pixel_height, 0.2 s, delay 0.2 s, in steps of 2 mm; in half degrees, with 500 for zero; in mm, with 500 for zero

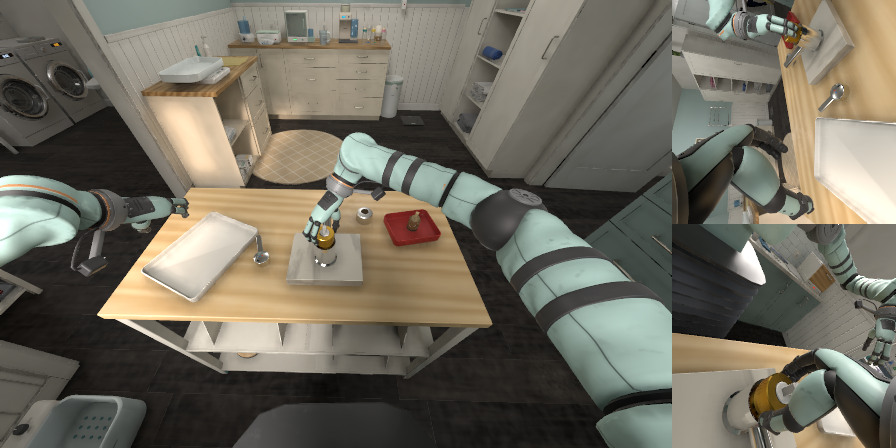R -25 424 357, -1 100 0, -79 -1 -61, 44, tips 13 12 105, 18 69 105, 3 69 105. L -365 350 332, -39 82 42, -74 -1 -67, 59, tips 13 -4 104, 18 -75 106, 3 -75 105. Camera 1352, 0 73 68, 100 0 0

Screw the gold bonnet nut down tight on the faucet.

R324234464500559499483t500510498i499492499m500496499 L164220502500500500501t500499500i500500500m500500500
